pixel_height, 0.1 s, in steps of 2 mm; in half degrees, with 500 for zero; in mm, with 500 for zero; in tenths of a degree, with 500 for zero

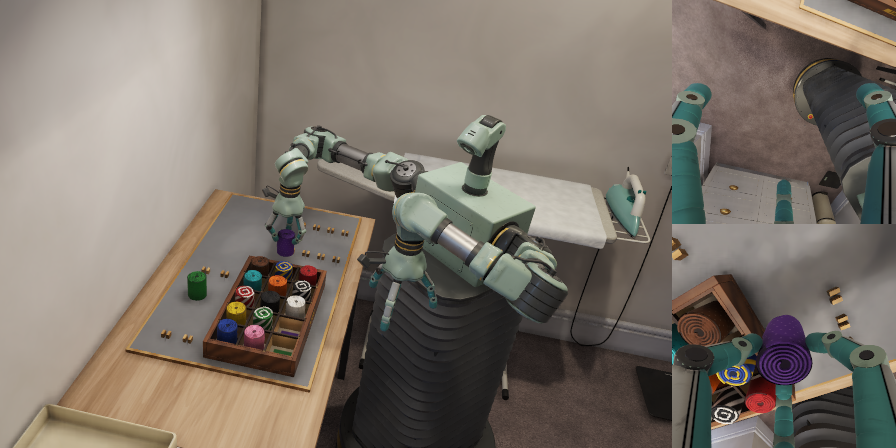R -41 1077 1577, 0 100 -1, 92 1 39, 49, tips 0 -32 146, 28 16 147, -28 16 146. L 227 887 1073, 0 100 0, -60 1 80, 142, tips 0 82 147, 71 -41 147, -71 -41 147. Base. Camera 2014, 6 54 84, 99 -10 0

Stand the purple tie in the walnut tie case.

R286229486500496500486t500509497i488493495m512493495 L396302563 B500500500
